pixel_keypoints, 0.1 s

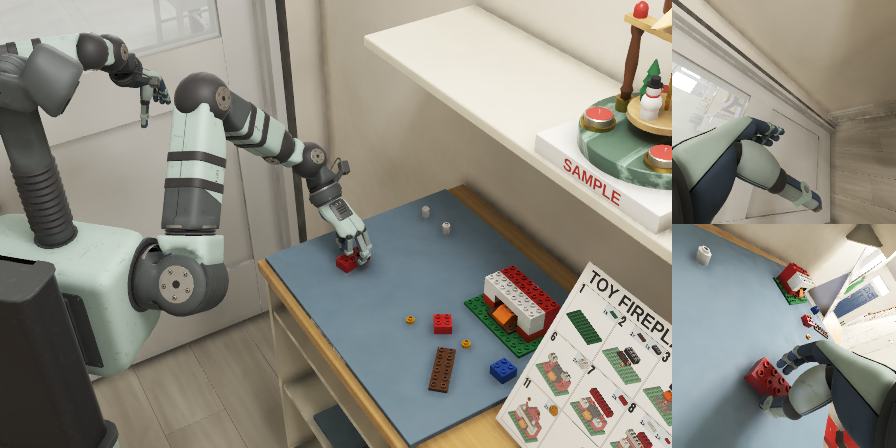R 32 55 1617, 6 80 59, 65 42 -63, 42, tips 13 12 104, 20 67 105, 5 67 105, -8 34 56. L -374 -233 1707, 5 80 60, -28 59 -76, 81, tips 13 10 103, 18 -89 104, 3 -89 105, -11 -90 102. Base. Camera 1063, -5 -79 -61

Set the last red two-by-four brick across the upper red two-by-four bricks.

R513470503505533504528556501t500500500i500499500m500499500r500500500 L309252500 B500500500
